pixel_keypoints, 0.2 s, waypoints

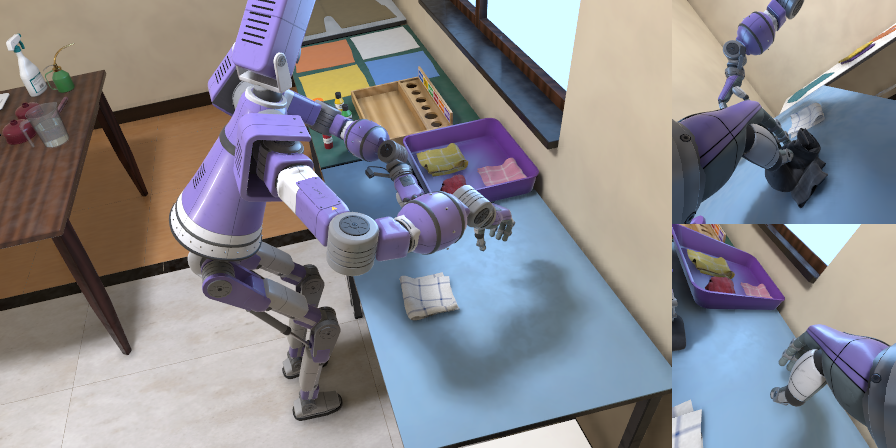R 372 38 1372, 16 72 67, 68 -57 46, 37, tips 15 21 124, 21 73 125, 4 73 125, -13 73 122. L 215 1 1568, 25 95 18, -16 -15 98, 2, tips 17 -42 123, 23 -60 126, 4 -58 125, -12 -51 122. Base. Camera 1876, -13 -74 -66

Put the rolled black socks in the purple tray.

Rt500500500i500500500m500500500r500500500 L564437510574498503576499508t501480491i497517493m501507496r500499500
